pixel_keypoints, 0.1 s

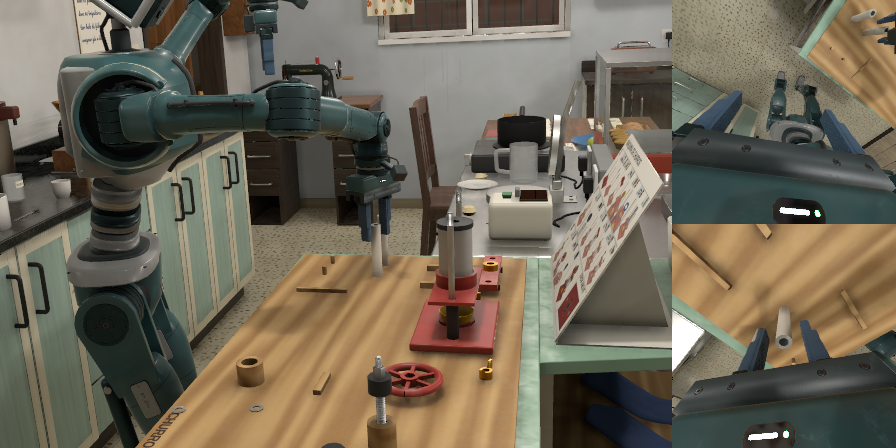R 79 15 1629, 6 96 28, -68 24 -69, 44. L -147 -342 1794, 6 96 27, 13 26 -96, 110. Base. Camera 1442, -6 -96 -27

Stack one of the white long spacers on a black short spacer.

R536422500543507493534513507 L428180500
